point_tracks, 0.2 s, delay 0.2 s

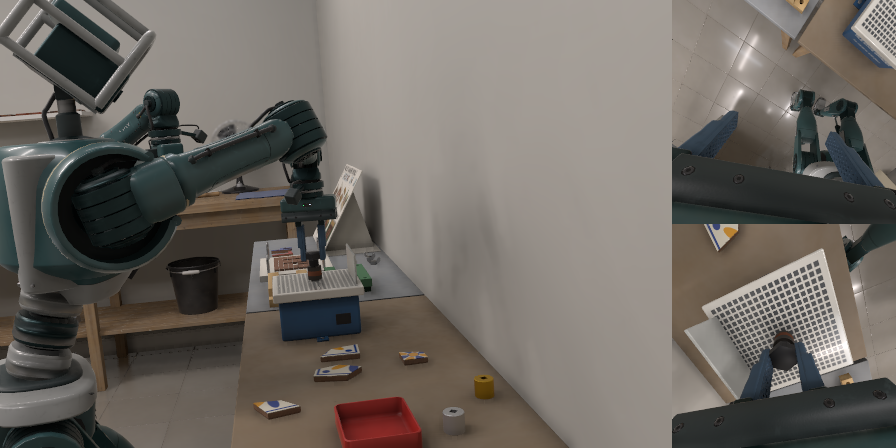R -47 63 1433, 8 99 14, -99 7 9, 28. L -359 -54 1517, 8 99 14, 45 9 -89, 110. Base. Camera 422, -8 -99 -14
0: (307.0, 196.0, 1.416)
1: (323.8, 252.6, 1.431)
2: (300.8, 254.2, 1.435)
10: (165.1, 143.4, 1.500)
11: (178.6, 200.1, 1.459)
12: (164.5, 196.6, 1.575)
base: (0.000, 0.000, 0.000)

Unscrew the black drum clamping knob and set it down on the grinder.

0: (307.6, 196.0, 1.415)
1: (315.9, 252.4, 1.440)
2: (309.4, 254.4, 1.425)
10: (165.3, 143.4, 1.500)
11: (178.7, 200.1, 1.459)
12: (164.6, 196.5, 1.574)
